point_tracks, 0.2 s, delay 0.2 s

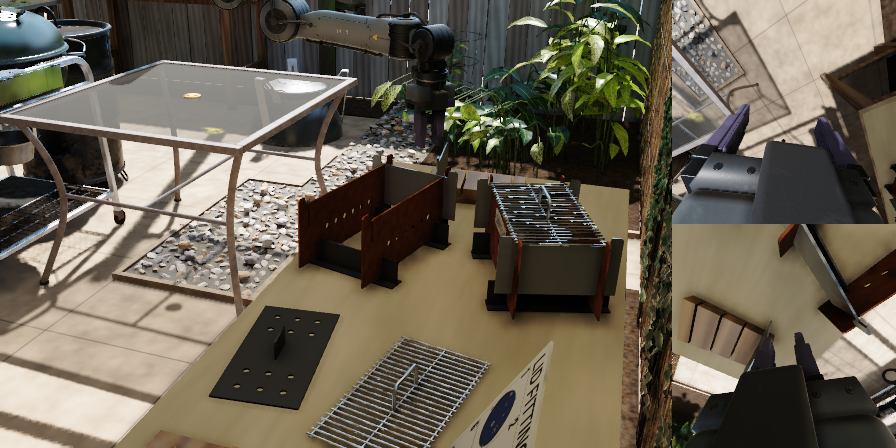R 200 -182 1631, 0 92 40, -91 17 -39, 30. L 41 -561 2225, 0 91 40, 50 35 -79, 94. Base. Camera 661, 0 -91 -40
0: (429.9, 84.3, 1.583)
1: (437.3, 137.7, 1.640)
2: (417.4, 140.7, 1.621)
10: (349.2, -8.7, 2.177)
11: (358.9, 36.4, 2.180)
12: (339.1, 30.6, 2.270)
base: (0.000, 0.000, 0.000)

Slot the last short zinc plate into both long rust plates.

0: (437.5, 82.1, 1.635)
1: (445.7, 134.8, 1.686)
2: (423.8, 135.7, 1.679)
10: (349.1, -8.7, 2.177)
11: (358.8, 36.4, 2.180)
12: (339.1, 30.6, 2.270)
